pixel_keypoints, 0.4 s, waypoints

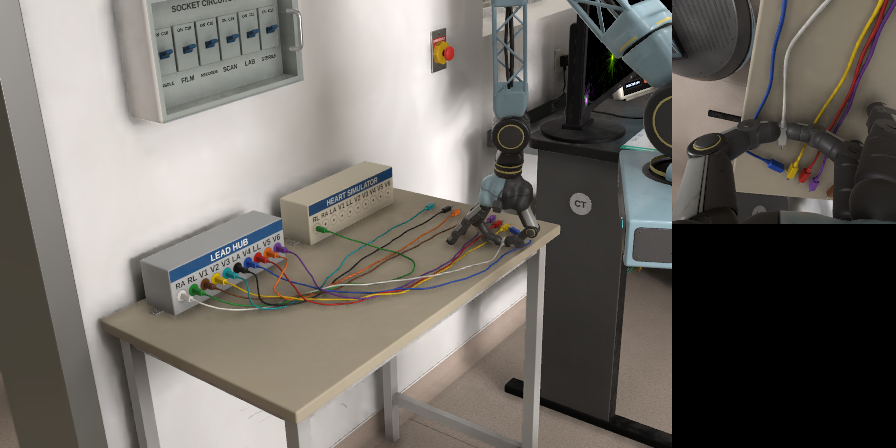R 379 45 1908, 3 88 46, -90 -18 39, 6, tips 0 -17 157, 30 112 167, 0 12 160, -30 106 171. Base. Camera 799, -6 -92 -38

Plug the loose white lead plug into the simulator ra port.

R663438495663510495655508494t500513493i500491506m500479487r500490505 B500500500
